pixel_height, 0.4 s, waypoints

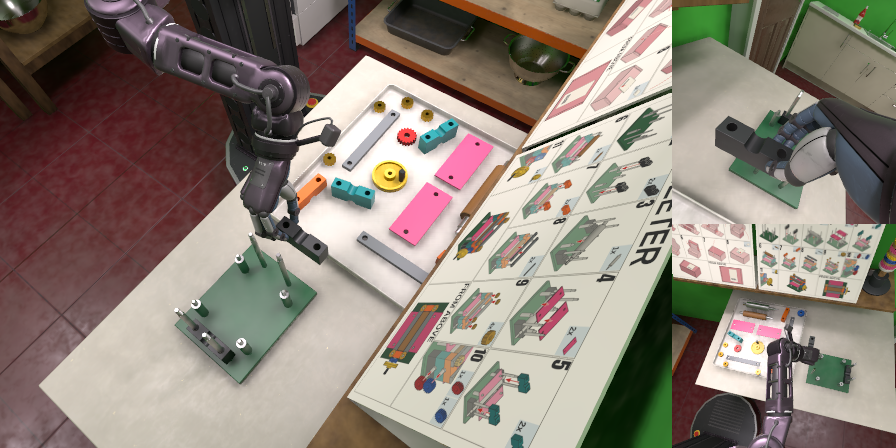R -103 621 336, 22 96 -17, -61 0 -79, 17, tips 13 24 105, 20 54 106, 6 54 106, -8 34 48, -18 34 43. Base. Camera 802, -4 88 48, 100 4 0

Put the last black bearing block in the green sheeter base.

R244219189500502500485t502517495i499492498m499491497r500500500l500500500 B500500500
